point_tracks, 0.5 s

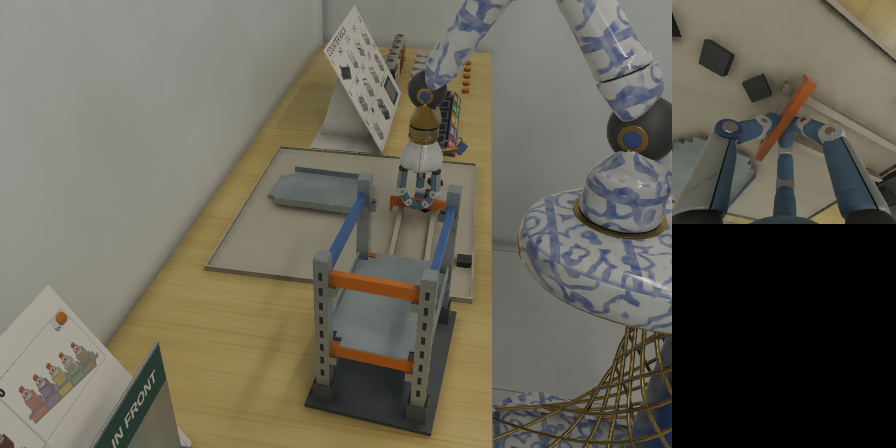R 173 -46 1342, 0 83 55, -21 54 -82, 4, tips 0 -15 146, 5 6 144, -5 6 144. Base. Camera 749, 0 -84 -55
0: (421.0, 150.6, 1.276)
1: (417.1, 198.4, 1.352)
2: (415.9, 204.2, 1.333)
3: (0.000, -0.015, 0.146)
4: (0.005, 0.006, 0.144)
5: (-0.005, 0.006, 0.144)
base: (0.000, 0.000, 0.000)

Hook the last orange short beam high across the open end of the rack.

0: (422.8, 123.0, 1.210)
1: (419.2, 174.0, 1.289)
2: (417.6, 181.3, 1.264)
3: (0.000, 0.005, 0.135)
4: (-0.015, -0.008, 0.128)
5: (0.015, -0.008, 0.128)
